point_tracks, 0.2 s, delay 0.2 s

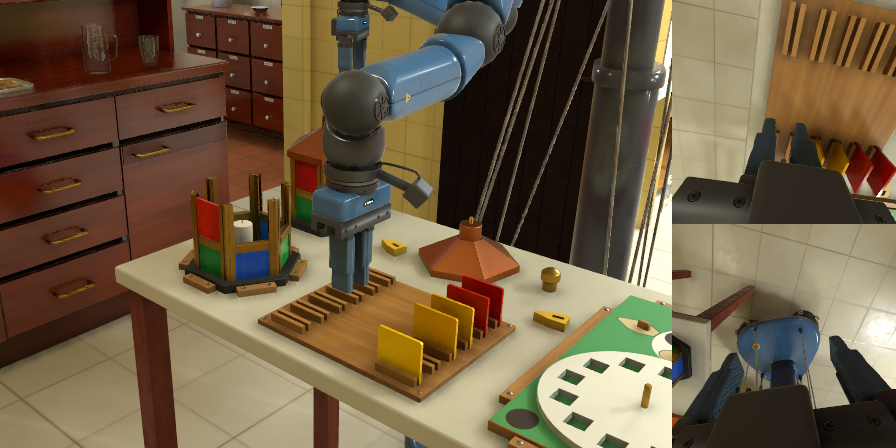R 36 -340 1685, -1 93 38, 31 -36 88, 94. L 18 67 953, -2 92 38, 66 -28 70, 20. Base. Camera 526, 1 -93 -38
0: (352.4, 15.2, 1.640)
1: (343.7, 75.3, 1.635)
2: (358.5, 66.2, 1.735)
10: (351.5, 186.5, 0.907)
11: (359.3, 271.1, 0.967)
12: (338.9, 281.4, 0.939)
base: (0.000, 0.000, 0.000)

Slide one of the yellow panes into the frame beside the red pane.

10: (400.0, 223.2, 0.866)
11: (405.3, 309.4, 0.925)
12: (385.3, 321.3, 0.897)
